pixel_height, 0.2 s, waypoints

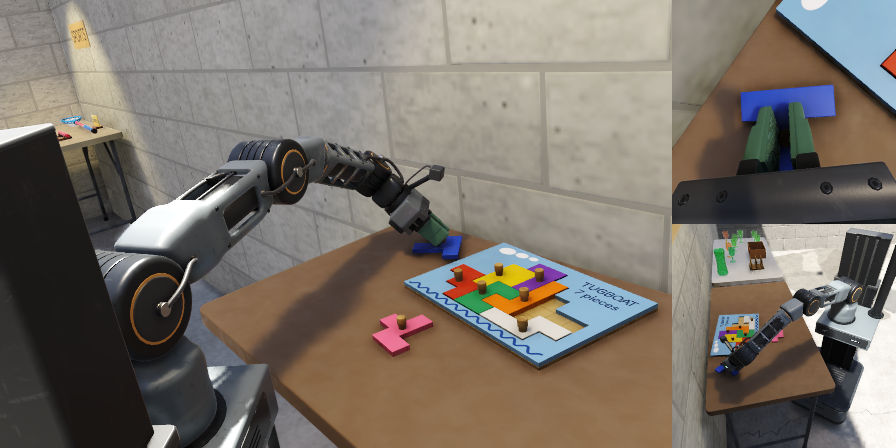R 137 463 1110, 65 75 -14, -20 0 -98, 13. Base. Camera 502, -6 34 94, 99 16 0

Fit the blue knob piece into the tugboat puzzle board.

R438223062500495500487 B500500500
